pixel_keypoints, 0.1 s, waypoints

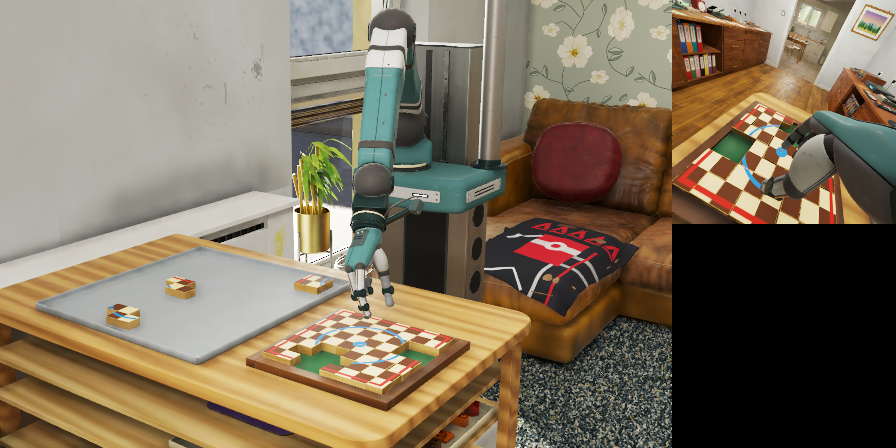R 73 143 1461, 29 96 4, -60 22 -77, 35, tips 15 13 125, 15 82 126, 7 43 74. Base. Camera 610, 0 -96 -27

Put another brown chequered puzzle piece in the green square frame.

R507492540530579547512593544t500494500i500506500m500500500 B500500500
